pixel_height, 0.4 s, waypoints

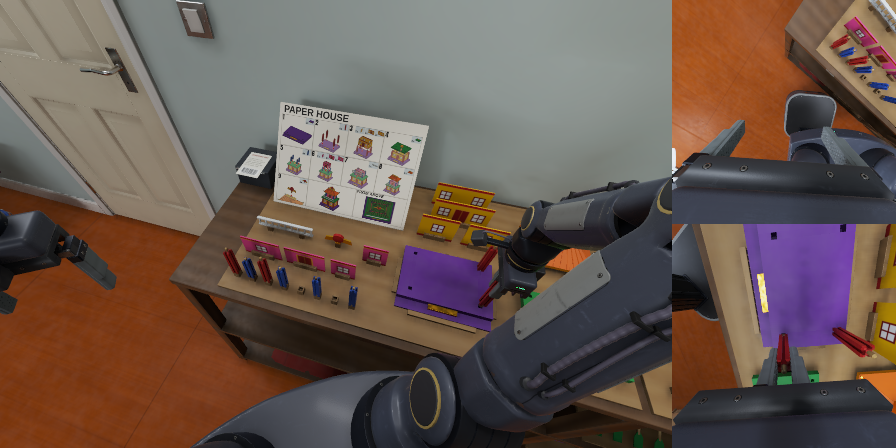R 351 606 309, 0 100 0, 29 0 96, 15. L -367 364 182, 0 100 0, 96 0 29, 110. Base. Camera 726, 0 78 63, 100 0 0

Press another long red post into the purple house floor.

R493290110500501499485 L056290362 B500500500
